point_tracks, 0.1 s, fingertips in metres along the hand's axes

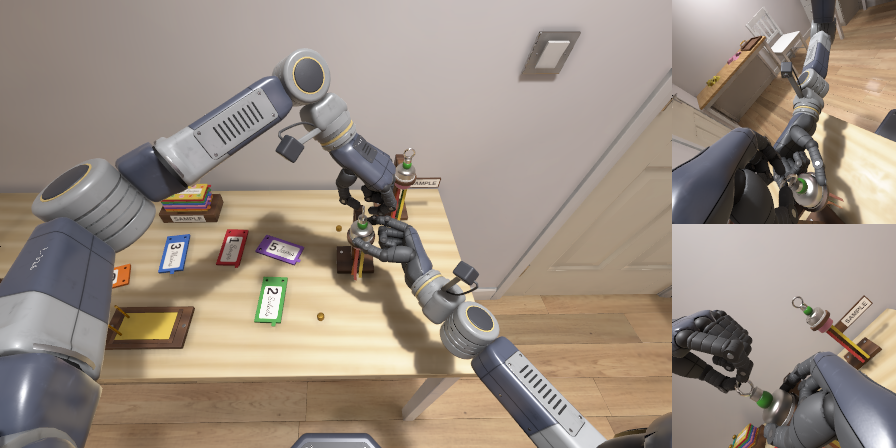R 54 15 587, -93 -29 23, 37 -70 61, 23, tips 16 20 125, 17 71 125, 7 45 63, -10 43 56, -22 42 51. L 51 -22 549, -1 65 76, -94 -27 22, 6, tips 16 -31 107, 18 -60 108, 7 -43 73, -10 -40 66, -22 -39 59. Base. Head 0 49. Camera 656, 0 -65 -76
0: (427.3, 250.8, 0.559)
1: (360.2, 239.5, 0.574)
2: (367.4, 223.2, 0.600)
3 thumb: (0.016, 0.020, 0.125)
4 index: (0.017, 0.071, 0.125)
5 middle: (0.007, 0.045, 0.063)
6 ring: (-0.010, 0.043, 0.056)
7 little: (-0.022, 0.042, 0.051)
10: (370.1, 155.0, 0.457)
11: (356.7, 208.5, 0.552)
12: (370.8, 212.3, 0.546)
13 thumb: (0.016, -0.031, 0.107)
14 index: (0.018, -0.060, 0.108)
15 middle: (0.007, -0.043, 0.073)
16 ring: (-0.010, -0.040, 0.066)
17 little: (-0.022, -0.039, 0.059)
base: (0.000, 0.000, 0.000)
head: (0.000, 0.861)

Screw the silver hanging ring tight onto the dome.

0: (427.2, 250.9, 0.560)
1: (361.5, 236.7, 0.579)
2: (366.1, 226.1, 0.596)
3 thumb: (0.015, 0.051, 0.116)
4 index: (0.020, 0.041, 0.114)
6 ring: (-0.010, 0.043, 0.055)
7 little: (-0.021, 0.041, 0.052)
10: (369.5, 151.6, 0.454)
11: (356.9, 208.6, 0.544)
12: (370.2, 207.6, 0.546)
13 thumb: (0.017, -0.034, 0.106)
15 middle: (0.007, -0.044, 0.073)
17 little: (-0.021, -0.039, 0.060)
